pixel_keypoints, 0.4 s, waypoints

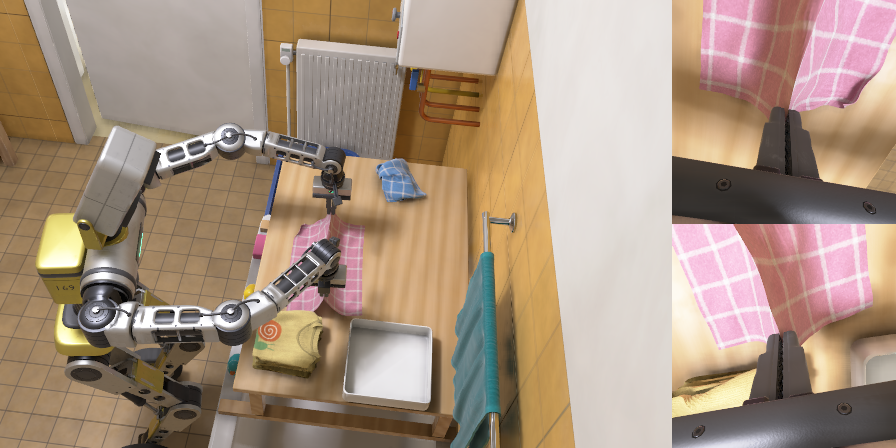R -32 186 1857, -3 53 85, 100 6 0, 2. L -14 -43 2040, -4 64 77, -100 -8 2, 2. Base. Camera 2484, 4 -62 -78

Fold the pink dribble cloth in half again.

R478552487473585487484587486 L490422488484464488494465488 B500500500
